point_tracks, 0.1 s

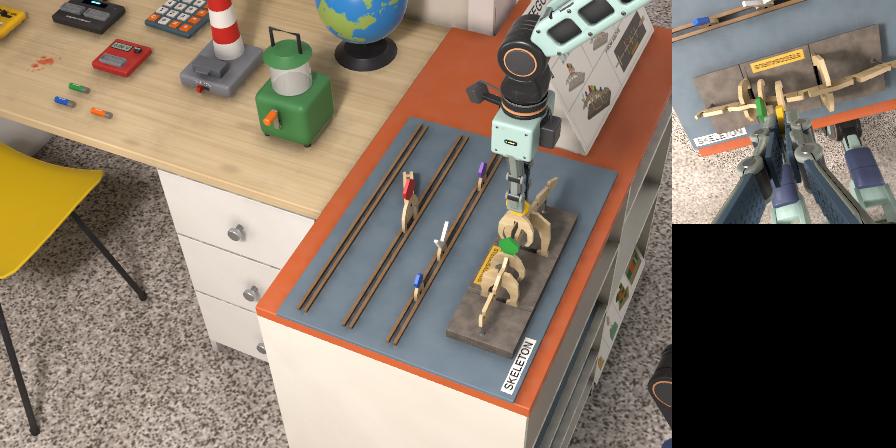R 278 -40 1469, 9 68 72, 47 -67 57, 5. Base. Camera 1277, -9 -68 -73
0: (521.1, 137.6, 1.382)
1: (514.3, 201.8, 1.462)
2: (520.2, 191.1, 1.476)
base: (0.000, 0.000, 0.000)

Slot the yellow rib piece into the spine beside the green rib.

0: (521.2, 147.9, 1.397)
1: (514.9, 209.8, 1.478)
2: (519.6, 201.2, 1.490)
